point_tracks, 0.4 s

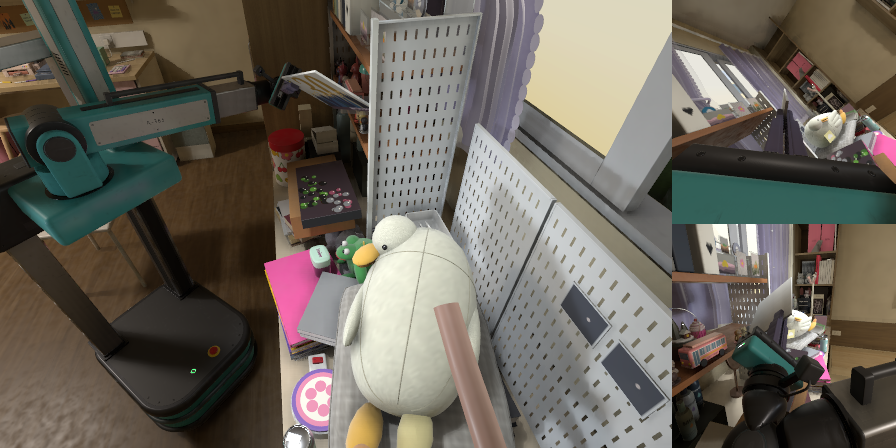R -108 -371 946, 32 28 -90, -43 90 13, 4. Camera 1565, -4 -75 -66
0: (285.4, 85.4, 1.055)
1: (296.1, 78.3, 0.945)
2: (292.4, 87.0, 0.948)

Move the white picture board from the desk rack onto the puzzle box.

0: (278.9, 93.1, 1.064)
1: (291.0, 89.7, 0.958)
2: (286.1, 95.6, 0.958)
